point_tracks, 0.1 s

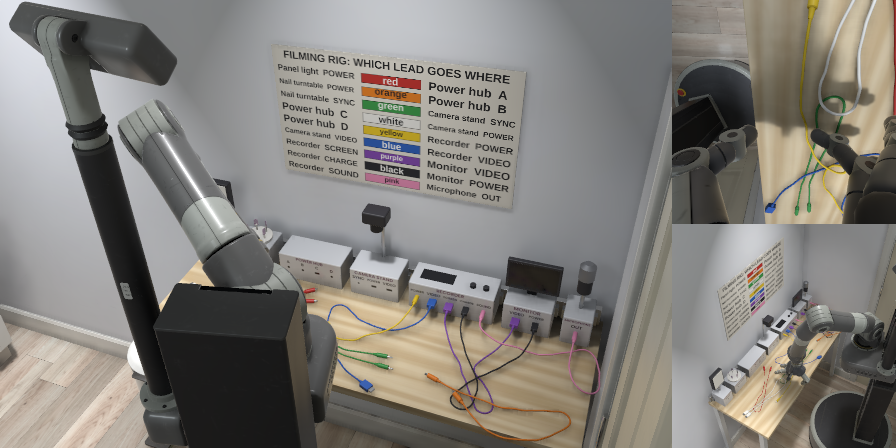R -163 282 1772, 15 80 58, 42 -59 70, 70, tips 0 -47 170, 30 124 157, 0 46 174, -30 122 159. Base. Camera 1312, -6 -81 -59
0: (259.3, 300.6, 1.702)
1: (260.7, 348.7, 1.741)
2: (278.0, 323.6, 1.804)
3: (0.000, -0.047, 0.170)
4: (0.030, 0.124, 0.157)
5: (0.000, 0.046, 0.174)
6: (-0.030, 0.122, 0.159)
base: (0.000, 0.000, 0.000)

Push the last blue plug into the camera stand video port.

0: (258.8, 298.4, 1.699)
1: (260.8, 346.1, 1.739)
2: (277.2, 322.3, 1.798)
3: (0.000, -0.046, 0.171)
4: (0.030, 0.125, 0.156)
5: (0.000, 0.044, 0.173)
6: (-0.030, 0.125, 0.156)
